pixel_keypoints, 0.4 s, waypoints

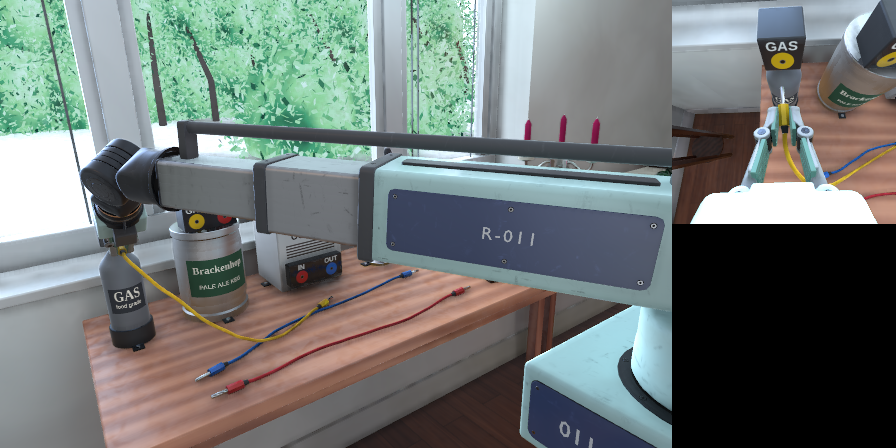R -383 38 809, -36 48 80, 84 -20 50, 13. Base. Camera 1269, -5 -96 -29

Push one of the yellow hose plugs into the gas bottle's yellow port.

R281473509278525514290521505 B500500500
